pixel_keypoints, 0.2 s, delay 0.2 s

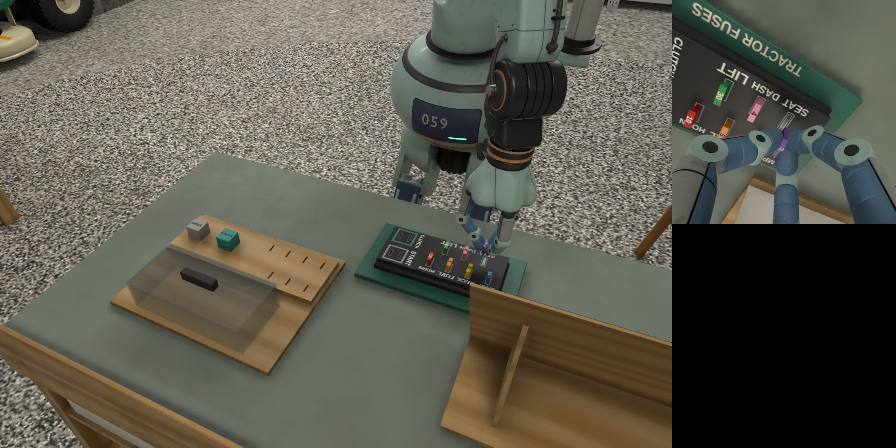R 233 32 771, 0 79 61, 90 26 -35, 0, tips 0 -9 144, 6 5 144, -4 5 144. Base. Camera 1354, -4 -76 -65

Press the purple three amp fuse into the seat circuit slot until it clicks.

R667436505634526513670541496t500528480i469480468m531479467 B500500500
